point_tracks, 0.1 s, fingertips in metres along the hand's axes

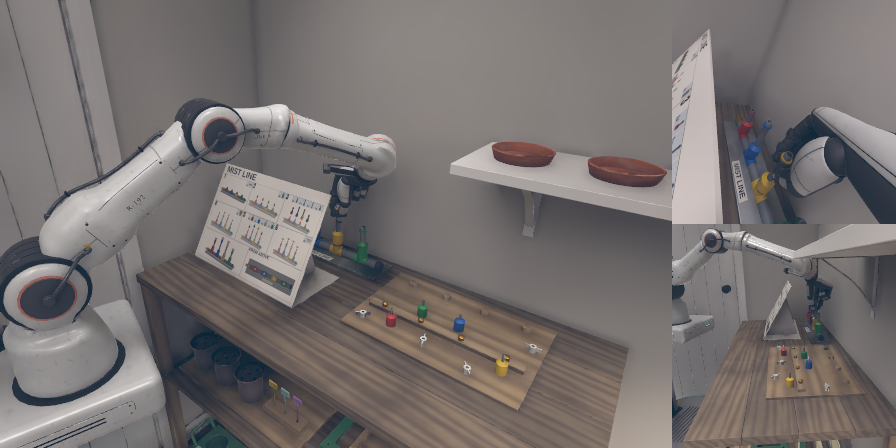R 9 -31 1244, -19 81 55, -15 -58 80, 6, tips 21 50 176, 34 78 178, 9 77 177, -14 62 79, -31 59 72. Base. Camera 639, 2 -91 -41
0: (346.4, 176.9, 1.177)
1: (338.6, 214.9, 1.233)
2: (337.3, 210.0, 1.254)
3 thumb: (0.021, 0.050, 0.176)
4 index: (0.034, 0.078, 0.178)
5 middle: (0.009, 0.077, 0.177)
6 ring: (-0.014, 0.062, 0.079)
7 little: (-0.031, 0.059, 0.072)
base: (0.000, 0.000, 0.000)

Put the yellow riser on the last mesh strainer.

0: (346.6, 176.8, 1.177)
1: (338.7, 214.3, 1.235)
2: (337.6, 210.5, 1.251)
3 thumb: (0.022, 0.062, 0.173)
4 index: (0.033, 0.074, 0.177)
5 middle: (0.008, 0.071, 0.174)
7 little: (-0.030, 0.059, 0.073)
